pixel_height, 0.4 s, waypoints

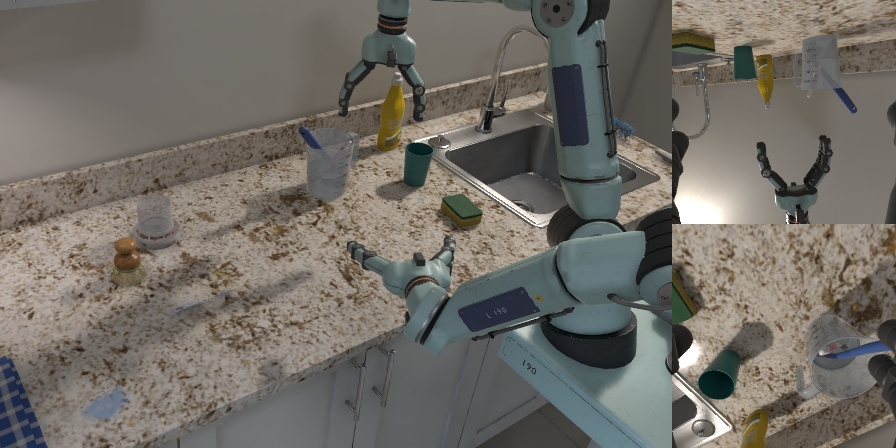R 146 610 1324, 0 100 1, -100 0 6, 142, tips 0 -83 177, 15 82 178, -15 81 178. L 182 739 985, -7 26 96, -100 0 -7, 152, tips 0 92 176, 15 -91 178, -15 -91 178. Camera 897, 4 57 82, 100 -8 0

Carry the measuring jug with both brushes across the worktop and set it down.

R386109291498501500501t500500500i500500500m500500500 L401249158500501501500t500500500i500500500m500500500
